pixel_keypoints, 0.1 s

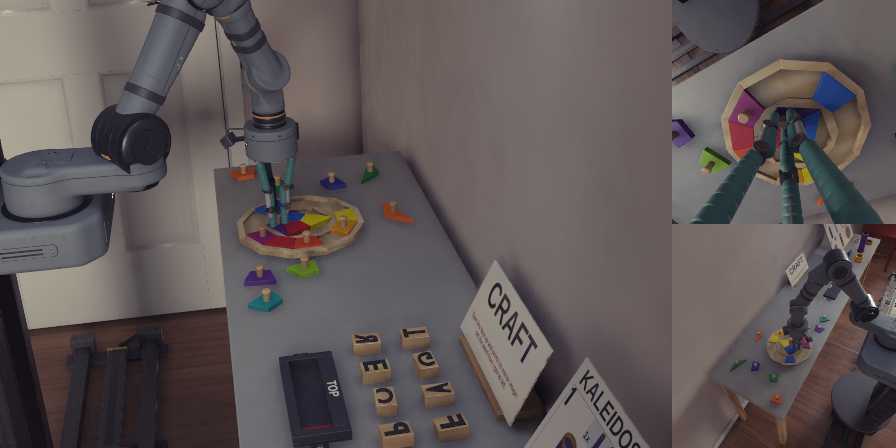R -116 -13 1928, 5 89 45, -44 -38 81, 14. Base. Camera 872, -4 -89 -44

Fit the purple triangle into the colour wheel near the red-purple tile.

R436406500445495498436482502 B500500500
